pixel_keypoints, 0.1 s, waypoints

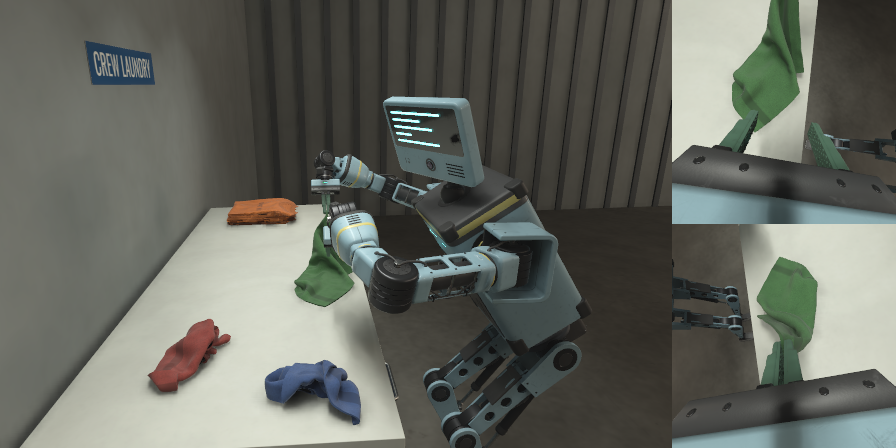R -37 -52 1751, 5 95 -30, -100 3 -5, 3. L 18 86 1401, -2 51 86, 100 -3 4, 70. Base. Camera 1489, -2 -96 -29

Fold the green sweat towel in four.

R488426491490468489488468490 L507516497520539501491541501 B500500500
